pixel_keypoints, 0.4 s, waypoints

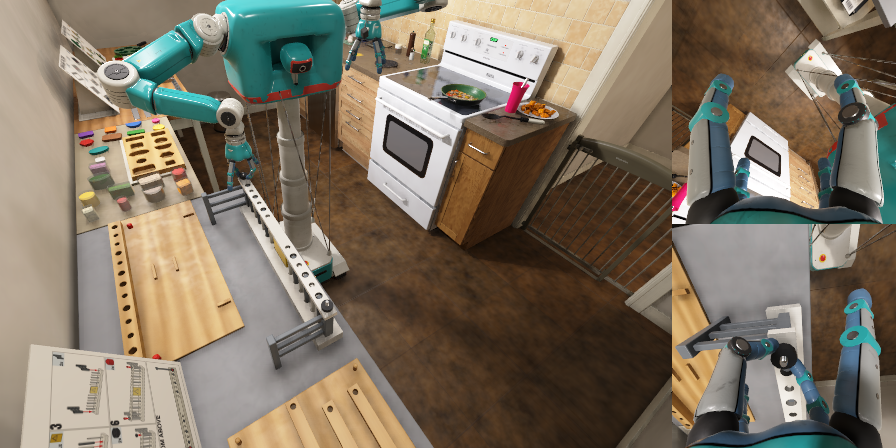R -311 -164 1037, -3 73 69, 93 27 -24, 20, tips 0 -17 122, 84 0 118, 0 17 122, -76 0 122. L 100 -532 1023, -3 72 69, -85 35 -39, 126, tips 0 73 123, 73 0 123, 0 -73 123, -73 0 123. Base. Camera 764, 3 -72 -69

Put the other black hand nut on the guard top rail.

R400379501390420511424433490t500452504i489500505m500551504r503500501 L532197500 B500500500
